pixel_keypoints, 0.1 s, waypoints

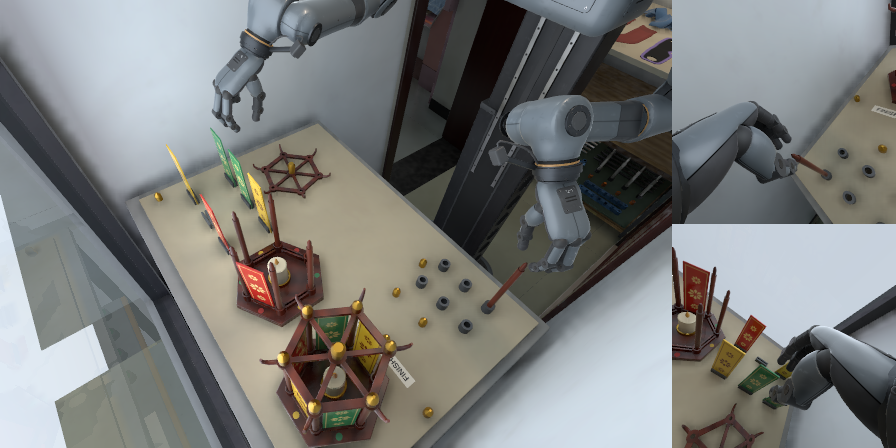R -195 -223 769, -2 61 79, -80 46 -38, 34, tips 17 22 124, 26 72 125, 6 72 124, -13 41 67. L 338 52 622, -4 63 78, -31 -75 59, 26, tips 16 -26 124, 25 -68 125, 6 -68 125, -13 -40 66. Base. Camera 748, 4 -61 -79

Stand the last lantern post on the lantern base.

R397263500418338498398349501t500500499i500500500m500500500r500500500 L725483519683536513696563519t501498500i500502500m500501500r500500499 B500500500
